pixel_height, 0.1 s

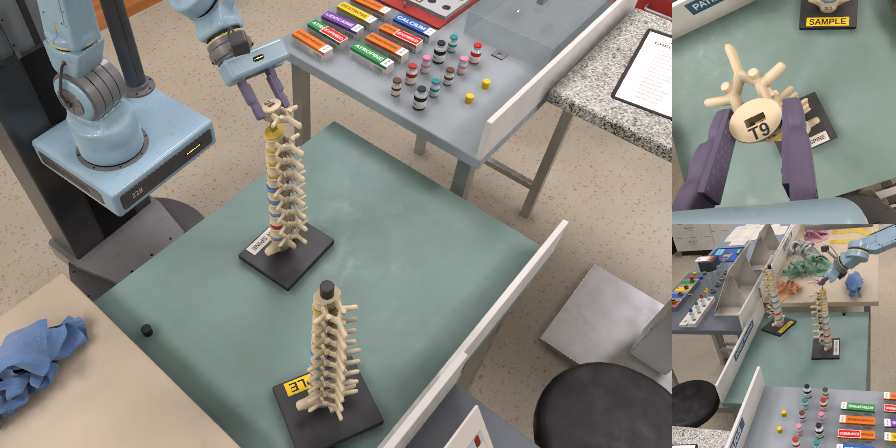R -101 594 695, 46 64 -61, -80 0 -60, 33. Base. Camera 967, 2 78 62, 100 -2 0

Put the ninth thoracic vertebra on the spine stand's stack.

R261110371500500500467 B500500500
